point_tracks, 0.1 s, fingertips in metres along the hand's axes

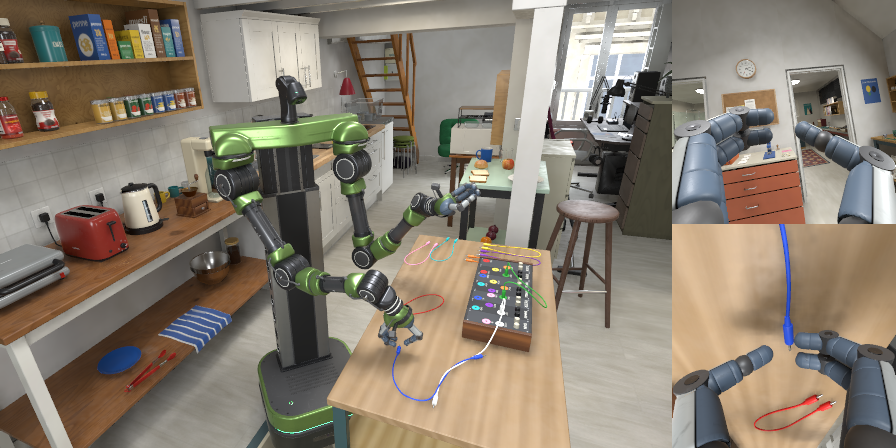R 202 376 1260, 13 86 50, -95 -4 31, 21, tips 0 -19 129, 12 18 131, -12 18 131. L 447 -100 1273, 70 -31 -64, -41 55 -72, 21, tips 0 20 129, 12 -18 131, -12 -18 131. Base. Camera 877, -5 -92 -39
0: (397.6, 314.5, 1.201)
1: (406.0, 344.0, 1.254)
2: (393.0, 342.3, 1.267)
3 thumb: (0.000, -0.019, 0.129)
4 index: (0.012, 0.018, 0.131)
5 middle: (-0.012, 0.018, 0.131)
10: (443.2, 204.4, 1.350)
11: (475.4, 194.7, 1.258)
12: (477.5, 188.3, 1.287)
13 thumb: (0.000, 0.020, 0.129)
14 index: (0.012, -0.018, 0.131)
15 middle: (-0.012, -0.018, 0.131)
base: (0.000, 0.000, 0.000)

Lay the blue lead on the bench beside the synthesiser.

0: (397.4, 315.3, 1.202)
1: (406.0, 344.7, 1.255)
2: (392.9, 343.0, 1.267)
3 thumb: (0.000, -0.020, 0.129)
10: (443.2, 204.4, 1.350)
11: (475.4, 194.8, 1.258)
12: (477.5, 188.3, 1.288)
13 thumb: (0.000, 0.019, 0.129)
15 middle: (-0.012, -0.019, 0.131)
